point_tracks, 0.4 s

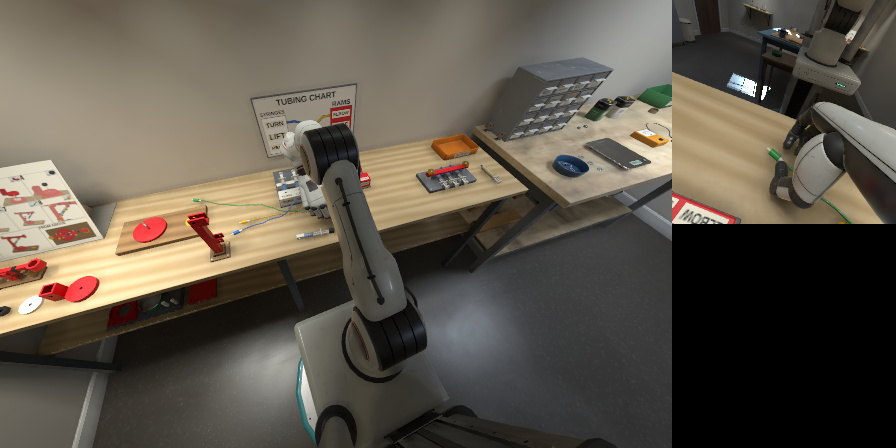R -17 -53 932, 30 50 81, 27 78 -57, 13, tips 25 42 155, 25 91 157, 9 62 105, -14 57 94, -30 55 85. Base. Camera 1589, 0 -59 -81
0: (320.7, 192.7, 0.834)
1: (329.9, 207.3, 0.941)
2: (331.9, 213.2, 0.923)
3: (0.025, 0.042, 0.155)
4: (0.025, 0.091, 0.157)
5: (0.009, 0.062, 0.105)
6: (-0.014, 0.057, 0.094)
7: (-0.030, 0.055, 0.085)
base: (0.000, 0.000, 0.000)

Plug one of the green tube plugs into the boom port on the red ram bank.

0: (323.6, 197.3, 0.853)
1: (332.5, 211.2, 0.960)
2: (334.3, 217.1, 0.941)
7: (-0.030, 0.055, 0.084)
